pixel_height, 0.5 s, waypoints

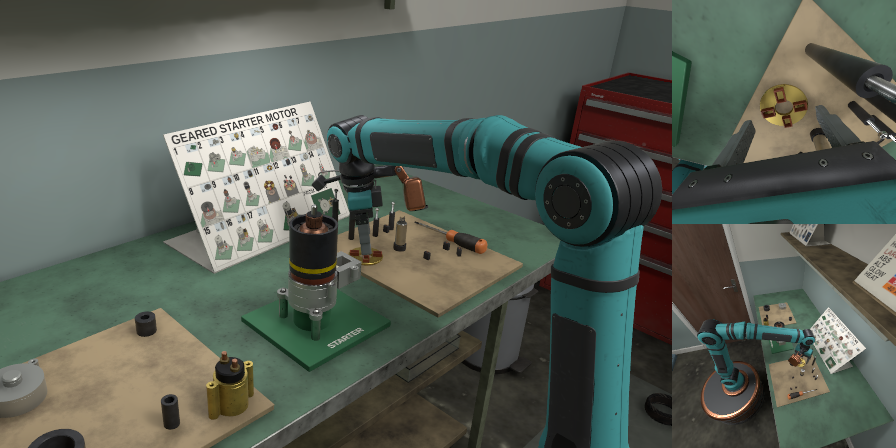R 85 597 1165, 17 99 -1, 2 1 100, 85. Base. Camera 654, 2 44 90, 100 -4 0

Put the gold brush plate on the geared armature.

R364247034 B500500500
